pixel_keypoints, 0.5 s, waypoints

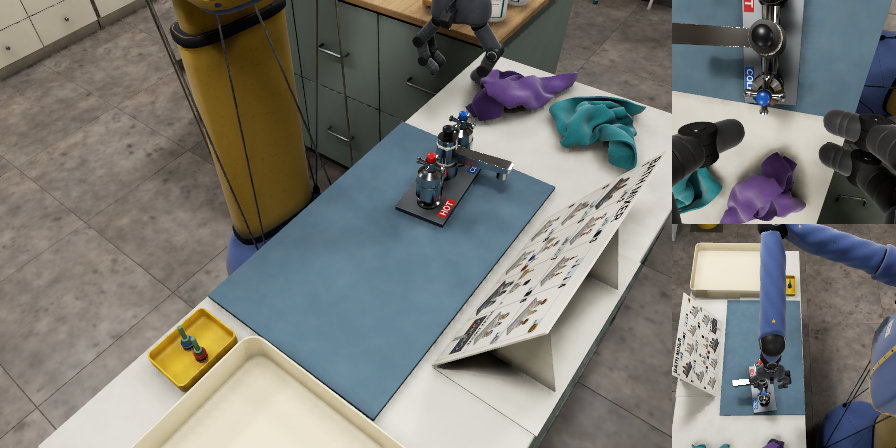R 238 -307 1116, 8 67 74, -83 -36 42, 62, tips 0 -44 170, 15 41 169, -15 41 169. Camera 885, -7 -67 -74

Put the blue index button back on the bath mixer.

R621161485633256488598242485t500502498i500500500m500499500
